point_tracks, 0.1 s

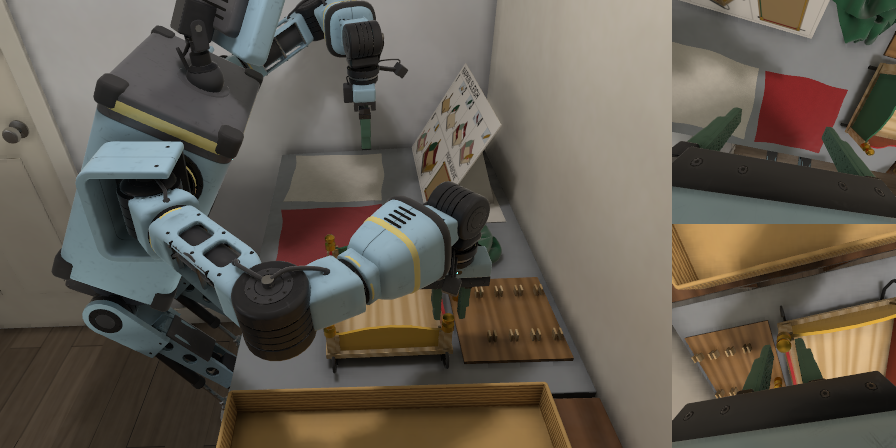R 194 149 880, 7 81 58, -100 5 4, 31. L 68 -214 1186, 7 81 58, -1 58 -81, 110. Base. Camera 1527, -7 -81 -58
0: (452.6, 255.3, 0.811)
1: (463.0, 308.9, 0.879)
2: (433.1, 310.3, 0.881)
10: (362.5, 79.8, 1.116)
11: (365.3, 143.2, 1.133)
12: (363.3, 118.5, 1.239)
base: (0.000, 0.000, 0.000)

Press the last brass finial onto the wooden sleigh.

0: (454.7, 240.7, 0.804)
1: (464.5, 295.1, 0.874)
2: (435.1, 298.4, 0.872)
10: (362.5, 79.8, 1.116)
11: (365.3, 143.1, 1.133)
12: (363.3, 118.5, 1.239)
